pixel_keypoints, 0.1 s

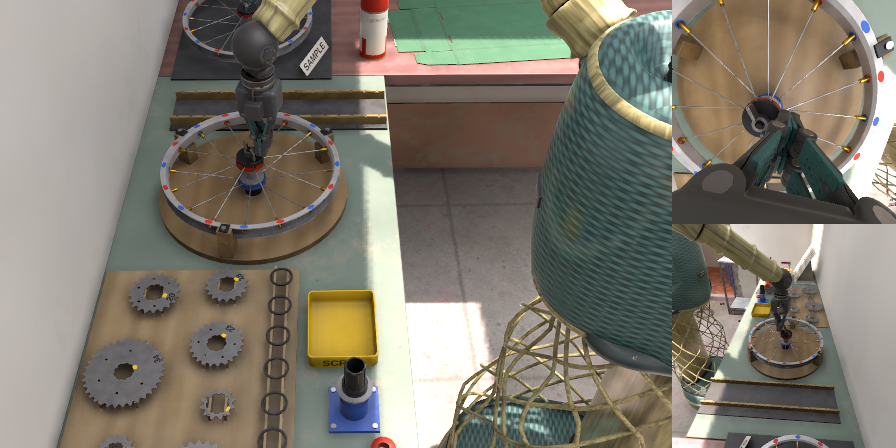R -150 -167 1531, 0 70 72, 98 16 -15, 0. Base. Camera 1130, 0 -70 -72

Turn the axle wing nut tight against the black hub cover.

R415321485415392486425393486 B500500500
